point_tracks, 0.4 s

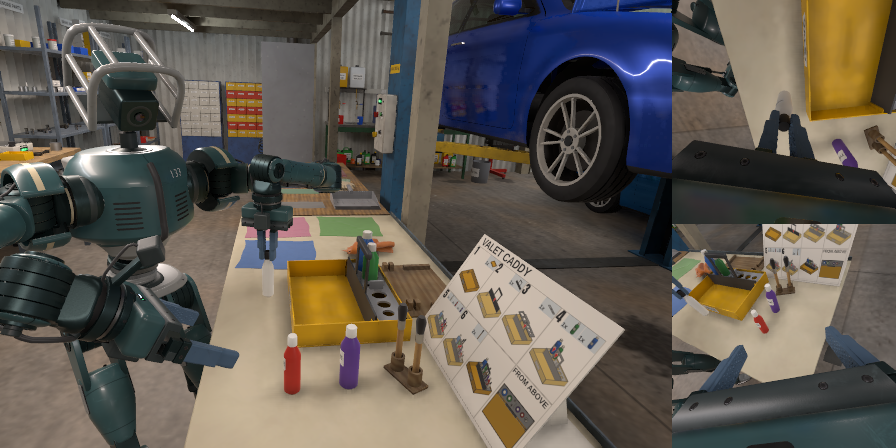R -172 148 538, 60 40 69, 65 26 -71, 110. L -165 73 979, -5 95 32, 98 11 -17, 15. Base. Camera 588, 4 -95 -31
0: (117.3, 312.4, 0.455)
1: (185.8, 314.5, 0.585)
2: (227.9, 359.3, 0.492)
10: (266.4, 205.5, 0.941)
11: (273.6, 254.2, 0.976)
12: (259.9, 252.5, 0.982)
base: (0.000, 0.000, 0.000)

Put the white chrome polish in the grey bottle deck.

0: (117.5, 312.9, 0.455)
1: (185.9, 314.9, 0.585)
2: (228.0, 359.8, 0.492)
10: (298.1, 204.9, 0.939)
11: (303.0, 253.4, 0.976)
12: (291.1, 252.5, 0.977)
